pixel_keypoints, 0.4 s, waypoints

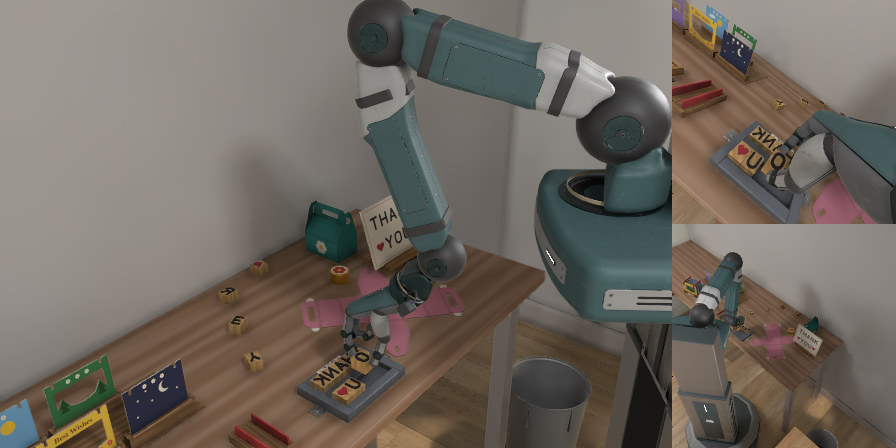R 47 226 1197, -8 95 29, -82 -23 52, 15, tips 15 26 125, 15 68 126, 6 43 68. Base. Camera 811, -3 -89 -45

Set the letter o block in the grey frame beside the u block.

R534607503533705506522700500t501505499i500495499m500500500 B500500500
